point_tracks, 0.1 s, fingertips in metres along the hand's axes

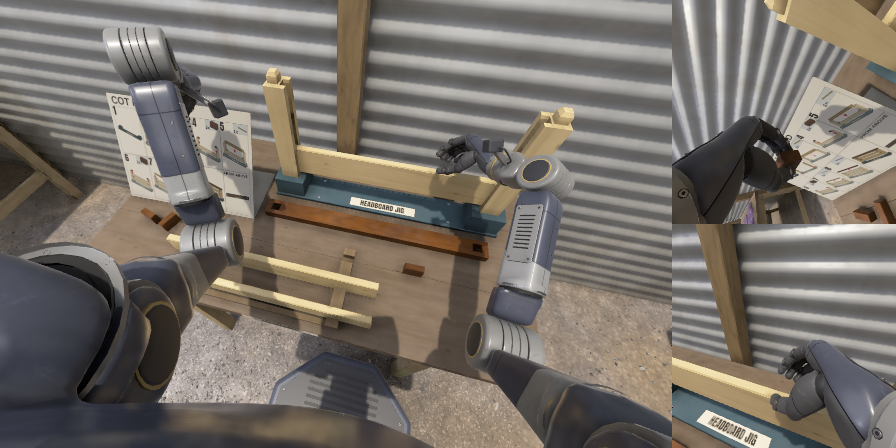R 265 -155 671, -56 16 81, 23 -91 34, 31, tips 15 24 124, 21 70 125, 4 70 125, -12 70 122, -27 72 109. L -342 -243 588, -56 34 75, -21 82 -53, 12, tips 15 -32 124, 23 -59 125, 6 -59 125, -10 -42 56, -22 -42 51. Base. Camera 1379, 0 -55 -84
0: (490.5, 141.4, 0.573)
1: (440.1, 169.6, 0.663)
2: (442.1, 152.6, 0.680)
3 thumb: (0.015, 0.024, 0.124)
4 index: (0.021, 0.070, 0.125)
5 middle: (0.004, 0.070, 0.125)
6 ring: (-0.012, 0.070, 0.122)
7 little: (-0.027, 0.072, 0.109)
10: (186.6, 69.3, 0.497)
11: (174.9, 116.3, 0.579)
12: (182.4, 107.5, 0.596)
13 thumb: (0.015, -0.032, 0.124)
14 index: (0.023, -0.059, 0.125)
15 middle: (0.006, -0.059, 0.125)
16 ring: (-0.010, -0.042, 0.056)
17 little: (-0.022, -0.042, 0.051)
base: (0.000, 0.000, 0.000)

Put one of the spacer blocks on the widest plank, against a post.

0: (490.5, 141.4, 0.573)
1: (440.1, 169.6, 0.663)
2: (442.0, 152.6, 0.680)
10: (201.1, 46.2, 0.473)
11: (187.8, 97.2, 0.557)
12: (192.7, 91.7, 0.568)
13 thumb: (0.019, -0.060, 0.113)
14 index: (0.022, -0.045, 0.120)
15 middle: (0.005, -0.045, 0.119)
16 ring: (-0.011, -0.042, 0.057)
17 little: (-0.021, -0.041, 0.052)
